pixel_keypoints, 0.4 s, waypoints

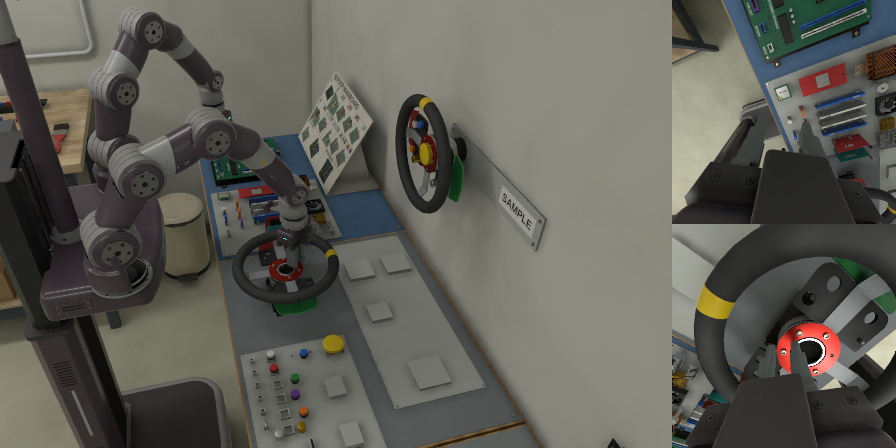R -107 94 1488, -1 78 62, -46 55 -70, 20. L -367 -239 1753, -1 79 61, 97 16 -18, 46. Base. Camera 1951, 2 -79 -61

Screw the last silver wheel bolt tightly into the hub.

R457497500463543500455557500 L378332500392387500373382500 B500500500
